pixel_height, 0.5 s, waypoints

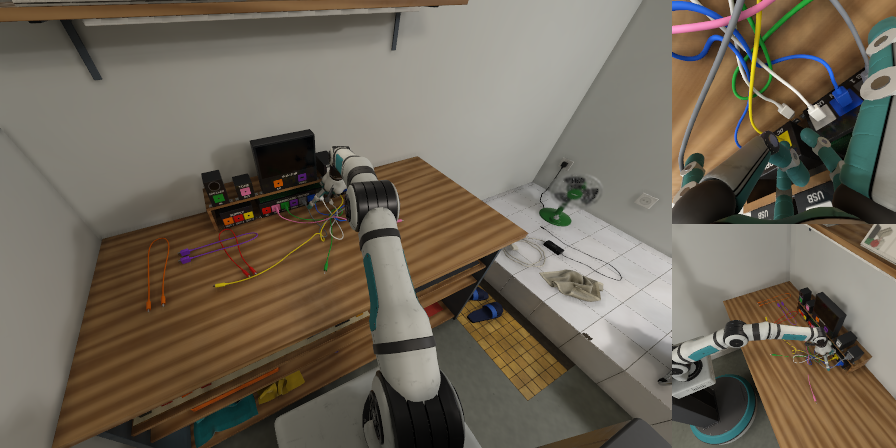R -13 674 900, -12 93 36, -29 -37 88, 43, tips 0 28 100, 111 -36 130, 18 25 147, -18 25 147, -111 -36 130. Base. Camera 735, 0 68 73, 100 0 0

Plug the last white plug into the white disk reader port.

R332198046500498500501t500500499i500500500m501500500r499501500l499500499 B500500500
